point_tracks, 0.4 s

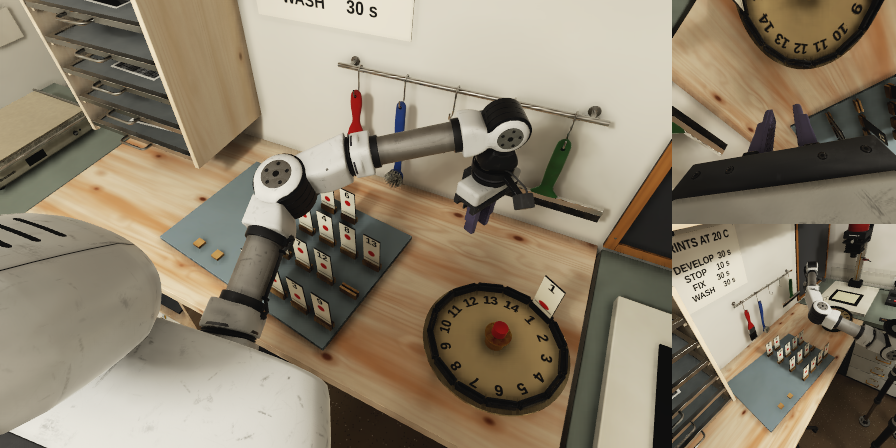R 273 -4 814, 6 67 74, -82 46 -35, 26. Base. Camera 844, -5 -67 -74
0: (489.2, 174.6, 0.725)
1: (483.9, 215.8, 0.822)
2: (467.4, 226.5, 0.806)
base: (0.000, 0.000, 0.000)

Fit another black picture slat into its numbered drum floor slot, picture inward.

0: (426.0, 154.5, 0.798)
1: (426.6, 194.1, 0.896)
2: (412.7, 205.0, 0.877)
